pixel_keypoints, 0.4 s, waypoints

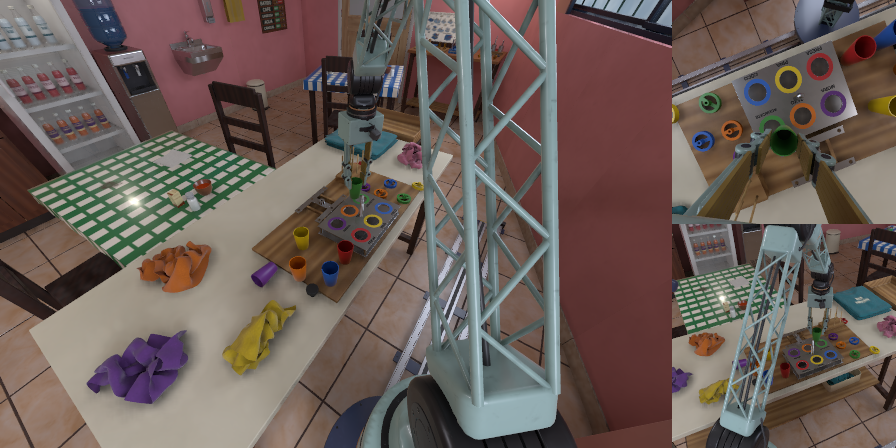R 73 -163 947, -1 72 70, -90 29 -32, 48. Base. Head -22 44. Camera 700, 0 -71 -70

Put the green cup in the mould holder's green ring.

R528389517532430514519436519 B500500500 E501500
